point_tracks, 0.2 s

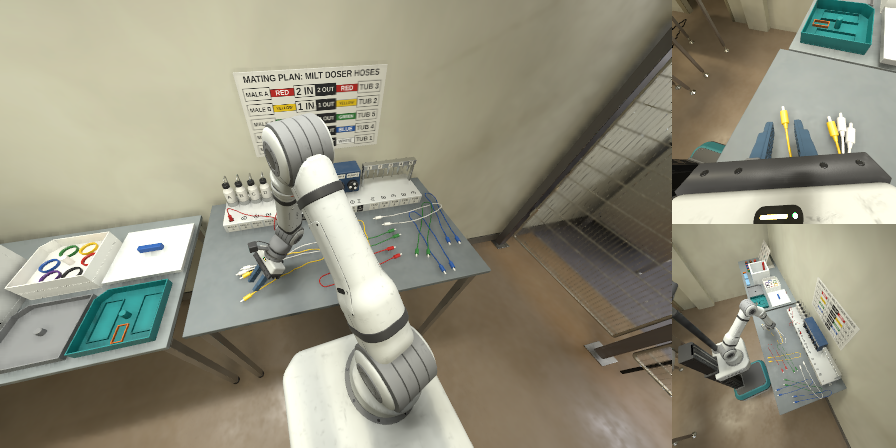R -273 198 750, -58 78 23, -60 -60 53, 28. Base. Head -17 47. Camera 747, 0 -68 -73
0: (271.9, 255.3, 0.723)
1: (256.6, 287.6, 0.737)
2: (250.8, 277.0, 0.763)
base: (0.000, 0.000, 0.000)
head: (-0.299, 0.821)

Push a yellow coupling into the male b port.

0: (272.0, 256.3, 0.725)
1: (256.8, 288.6, 0.740)
2: (251.0, 278.0, 0.766)
head: (-0.298, 0.818)
